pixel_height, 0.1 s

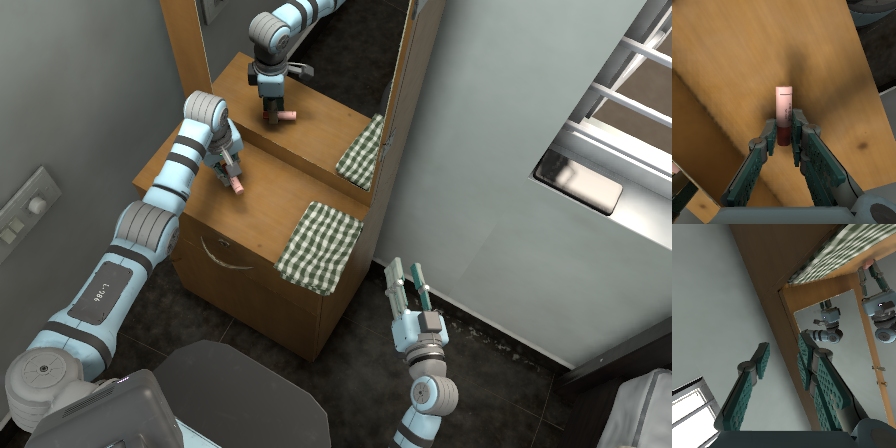R 189 1114 413, -14 14 98, -93 -36 -8, 36. L -159 1197 663, 8 100 4, -86 9 -50, 17. Camera 1226, 5 91 41, 100 -5 0

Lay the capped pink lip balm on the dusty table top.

R405272112 L229172022500500500483
